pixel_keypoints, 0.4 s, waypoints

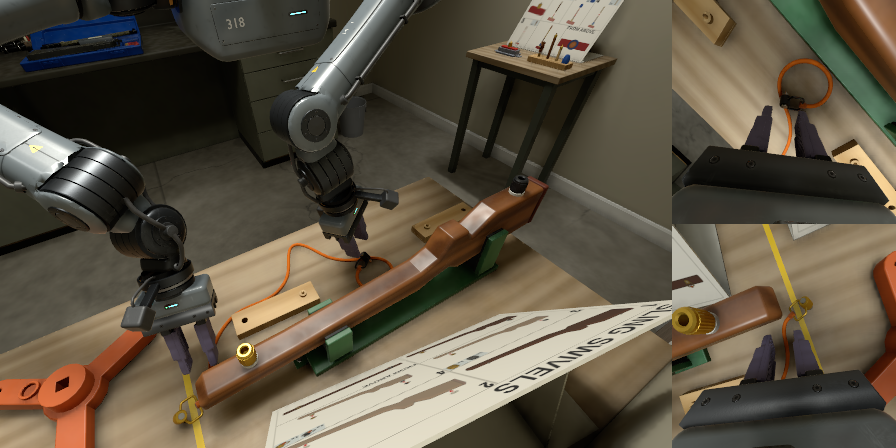R -209 204 481, 18 93 31, -95 25 -21, 28. L 41 38 636, 28 60 75, -40 78 -48, 34. Camera 528, -5 -73 -68

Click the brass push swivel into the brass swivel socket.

R337596501 L509488555519553551527529541
